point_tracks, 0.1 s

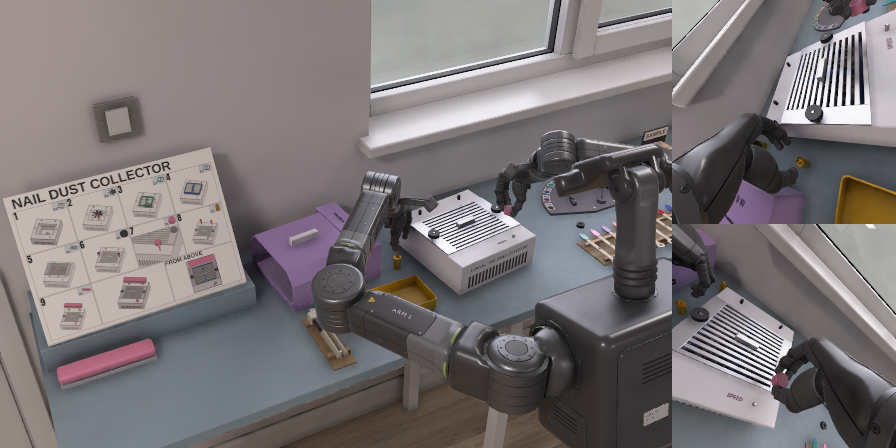R 398 -36 1721, 1 82 57, -43 -51 74, 14, tips 17 31 124, 24 61 125, 5 59 125, -10 43 56, -22 42 51. L 144 36 1726, 2 82 57, -33 54 -77, 35, tips 15 -22 124, 24 -71 125, 6 -72 125, -10 -41 66, -21 -39 60. Base. Camera 1099, -2 -82 -57
0: (515.3, 161.7, 1.652)
1: (513.3, 210.8, 1.708)
2: (504.4, 203.5, 1.733)
3: (0.017, 0.031, 0.124)
4: (0.024, 0.061, 0.125)
5: (0.005, 0.059, 0.125)
6: (-0.010, 0.043, 0.056)
7: (-0.022, 0.042, 0.051)
10: (399.3, 194.6, 1.657)
11: (394.3, 245.4, 1.705)
12: (400.7, 232.0, 1.747)
13: (0.015, -0.022, 0.124)
14: (0.024, -0.071, 0.125)
15: (0.006, -0.072, 0.125)
16: (-0.010, -0.041, 0.066)
17: (-0.021, -0.039, 0.060)
base: (0.000, 0.000, 0.000)

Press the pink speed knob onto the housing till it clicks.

0: (521.7, 173.1, 1.632)
1: (517.8, 221.0, 1.693)
2: (512.3, 216.6, 1.708)
3: (0.017, 0.059, 0.113)
4: (0.021, 0.047, 0.120)
5: (0.005, 0.044, 0.118)
7: (-0.021, 0.041, 0.052)
15: (0.006, -0.072, 0.126)
17: (-0.021, -0.040, 0.059)
base: (0.000, 0.000, 0.001)
